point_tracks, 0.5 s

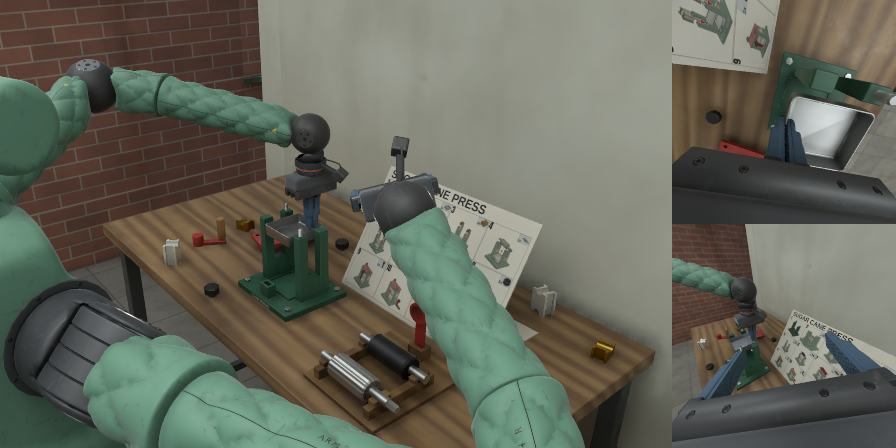R 93 -62 1103, -2 -22 98, 97 -23 -3, 110. L -55 -5 1480, 0 91 42, -78 27 -57, 2. Base. Camera 784, 0 -91 -42
0: (397.3, 199.7, 0.986)
1: (352.4, 195.8, 1.105)
2: (426.7, 178.0, 1.100)
10: (309.8, 171.3, 1.431)
11: (307.0, 222.0, 1.474)
12: (314.7, 219.4, 1.487)
base: (0.000, 0.000, 0.000)

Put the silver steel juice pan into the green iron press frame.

0: (397.1, 199.8, 0.985)
1: (352.3, 195.8, 1.105)
2: (426.6, 178.0, 1.100)
10: (310.7, 207.4, 1.467)
11: (308.2, 255.7, 1.511)
12: (315.0, 253.2, 1.522)
